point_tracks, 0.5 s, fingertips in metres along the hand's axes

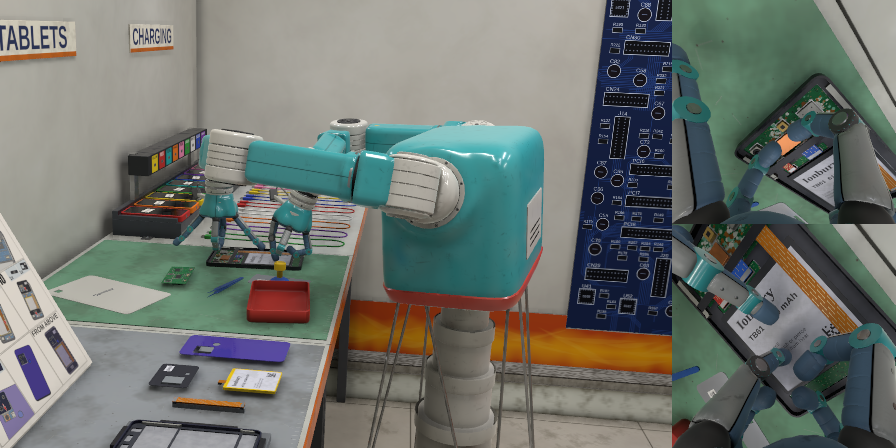R -128 69 1642, -41 88 24, 91 40 6, 5, tips 0 0 123, 19 0 91, 0 19 91, -19 0 91. L -257 54 1666, -4 97 25, 4 -25 97, 12, tips 0 13 112, 93 0 111, 0 -13 111, -95 0 110. Base. Camera 1303, 4 -97 -25
0: (298.0, 205.9, 1.613)
1: (270.6, 252.7, 1.641)
2: (281.4, 257.4, 1.643)
3 thumb: (0.000, 0.000, 0.123)
4 index: (0.019, 0.000, 0.091)
5 middle: (0.000, 0.019, 0.091)
6 ring: (-0.019, 0.000, 0.091)
10: (218.2, 194.2, 1.636)
11: (219.2, 245.6, 1.682)
12: (216.4, 249.7, 1.650)
13 thumb: (0.000, 0.013, 0.112)
14 index: (0.093, 0.000, 0.111)
15 middle: (0.000, -0.013, 0.111)
16 ring: (-0.095, 0.000, 0.110)
base: (0.000, 0.000, 0.000)

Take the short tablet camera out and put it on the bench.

0: (297.5, 211.2, 1.617)
1: (270.6, 258.0, 1.646)
2: (282.6, 262.9, 1.648)
3 thumb: (0.000, -0.002, 0.124)
4 index: (0.019, 0.000, 0.092)
5 middle: (0.000, 0.020, 0.091)
6 ring: (-0.019, 0.000, 0.092)
10: (216.6, 202.0, 1.640)
11: (217.7, 253.0, 1.685)
12: (214.9, 257.3, 1.654)
14 index: (0.096, 0.000, 0.109)
16 ring: (-0.097, 0.000, 0.108)
